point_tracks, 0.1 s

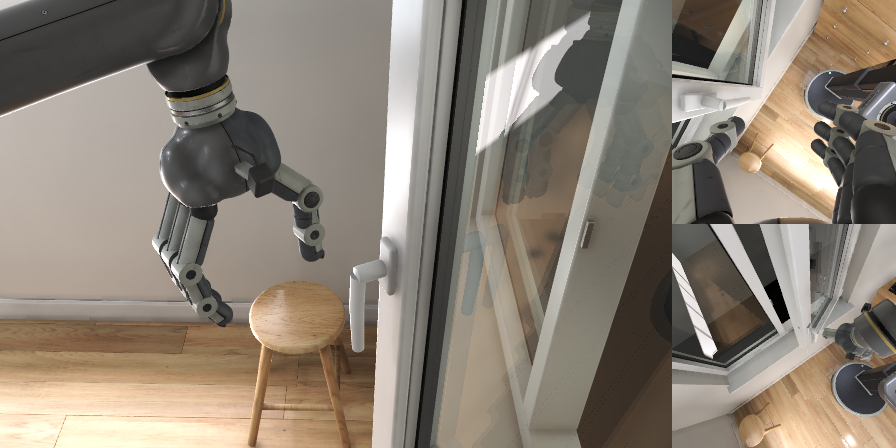R -84 47 749, 20 84 51, -85 40 -34, 95, tips 0 -66 176, 30 53 178, 0 53 178, -30 53 178. Camera 2012, 0 -79 -62
0: (221.6, 166.7, 0.688)
1: (301.7, 245.5, 0.769)
2: (202.7, 293.1, 0.729)
3: (0.000, -0.066, 0.176)
4: (0.030, 0.053, 0.178)
5: (0.000, 0.053, 0.178)
6: (-0.030, 0.053, 0.178)

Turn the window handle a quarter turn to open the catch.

0: (225.3, 173.0, 0.708)
1: (298.4, 248.3, 0.787)
2: (227.1, 294.9, 0.747)
3: (0.000, -0.055, 0.176)
4: (0.030, 0.041, 0.178)
5: (0.000, 0.041, 0.178)
6: (-0.030, 0.041, 0.178)
